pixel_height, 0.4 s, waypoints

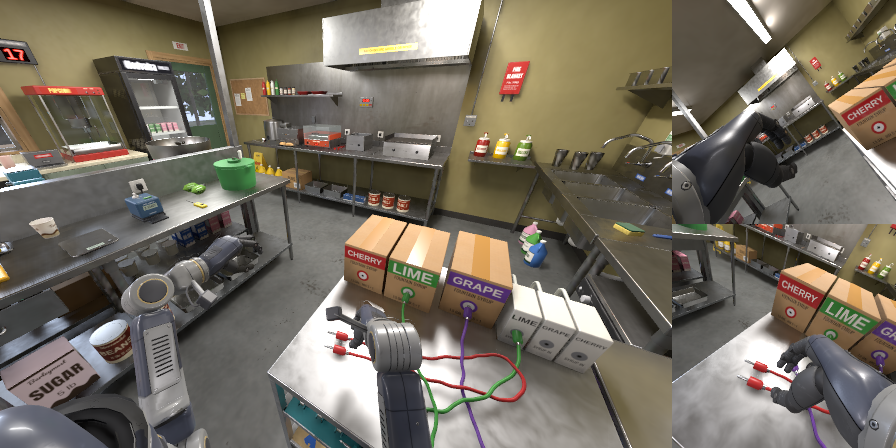R 48 518 355, -31 94 15, 31 -5 95, 30, tips 15 24 124, 23 69 126, 6 69 125, -10 40 66, -21 39 60. L -227 381 490, 34 70 62, -33 71 -62, 29, tips 15 -25 125, 24 -69 126, 7 -69 125, -10 -40 66, -22 -39 59. Base. Camera 638, 0 49 87, 100 0 0

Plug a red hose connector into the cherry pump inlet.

R352350056500502500499t500500500i501500500m500500500l500500500 L252257257500500500501t499500500i500499500r500500500l500500500 B500500500
